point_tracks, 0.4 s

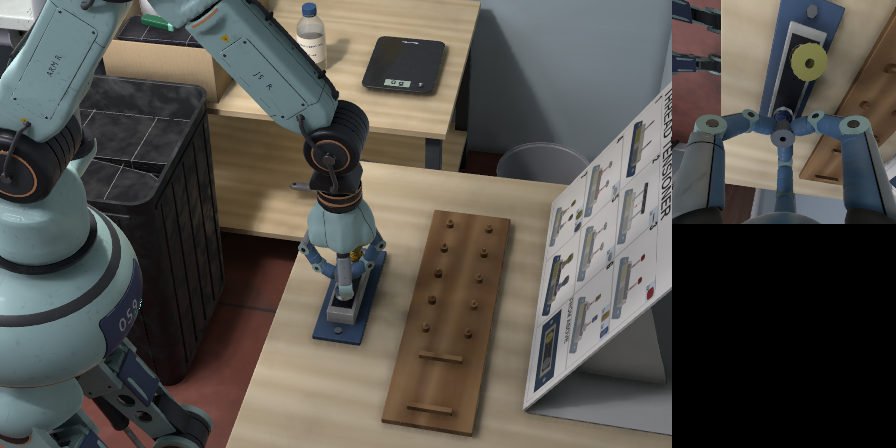R 12 80 1574, 4 75 66, 88 28 -38, 18, tips 0 -18 132, 14 9 131, -13 10 132. Base. Camera 1182, -4 -74 -67
0: (340.0, 215.5, 1.494)
1: (331.7, 275.6, 1.581)
2: (355.4, 283.7, 1.567)
3: (0.000, -0.018, 0.132)
4: (0.014, 0.009, 0.131)
5: (-0.013, 0.010, 0.132)
base: (0.000, 0.000, 0.000)

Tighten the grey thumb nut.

0: (338.7, 214.5, 1.495)
1: (340.4, 273.2, 1.583)
2: (344.1, 284.3, 1.566)
3: (0.000, -0.012, 0.128)
4: (0.008, 0.004, 0.127)
5: (-0.007, 0.002, 0.127)
